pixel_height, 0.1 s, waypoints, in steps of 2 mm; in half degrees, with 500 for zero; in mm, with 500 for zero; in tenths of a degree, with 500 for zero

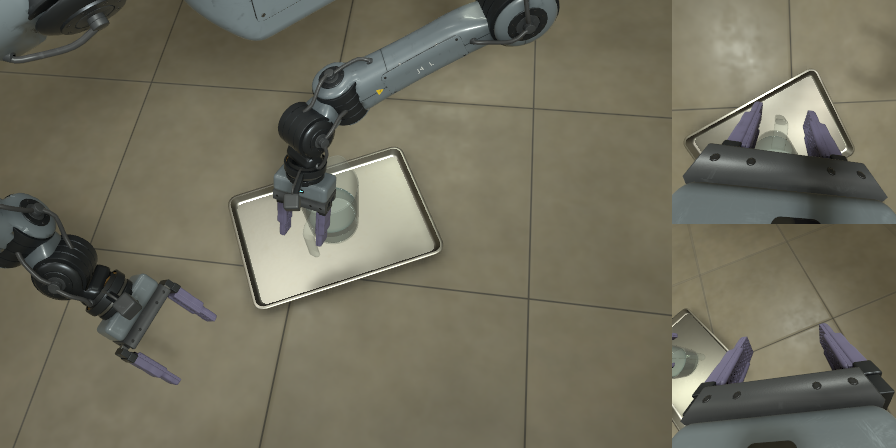R -303 880 277, 63 71 -32, -41 -5 -91, 94. L -150 973 508, -14 92 -37, -93 0 37, 58. Base. Camera 1139, -8 88 47, 100 9 0

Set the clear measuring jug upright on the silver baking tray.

R187345130 L296227102501501500500 B500500500
